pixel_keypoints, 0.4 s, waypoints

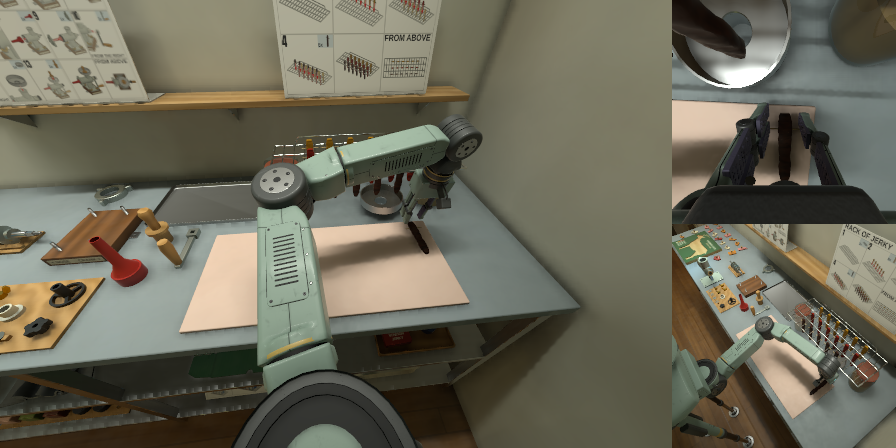R 226 -30 651, -7 58 81, 99 -6 13, 38. Base. Head -6 43. Camera 476, 0 -73 -68

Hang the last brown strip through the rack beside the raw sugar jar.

R591448528566491525583489525 B500500500
